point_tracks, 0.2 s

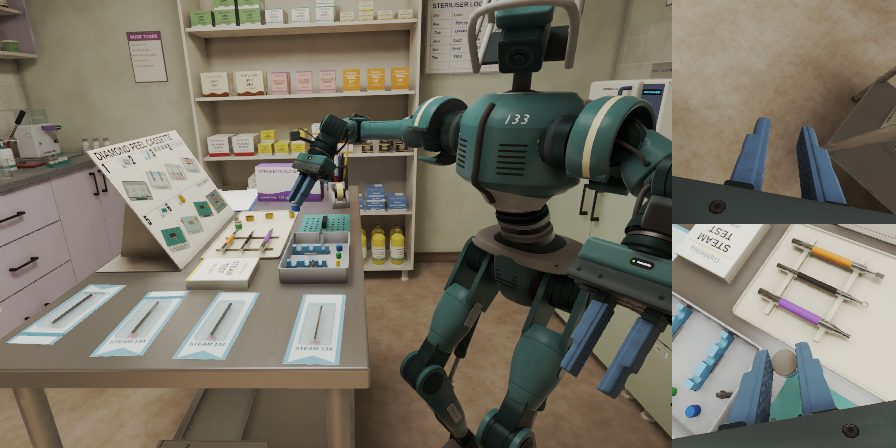R -100 -61 1005, -46 88 -14, -64 -22 73, 21. L 238 137 373, -53 85 -5, -48 -25 84, 24. Base. Camera 367, -3 -95 -32
0: (317.2, 157.5, 1.021)
1: (299.6, 199.9, 0.990)
2: (290.3, 197.0, 1.020)
10: (655.1, 261.0, 0.379)
11: (568.6, 358.1, 0.391)
12: (616.9, 384.8, 0.354)
base: (0.000, 0.000, 0.000)

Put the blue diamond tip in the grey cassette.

0: (335.4, 159.8, 0.977)
1: (310.2, 201.9, 0.965)
2: (306.9, 200.1, 0.983)
10: (655.1, 261.7, 0.379)
11: (568.4, 358.7, 0.391)
12: (616.6, 385.5, 0.354)
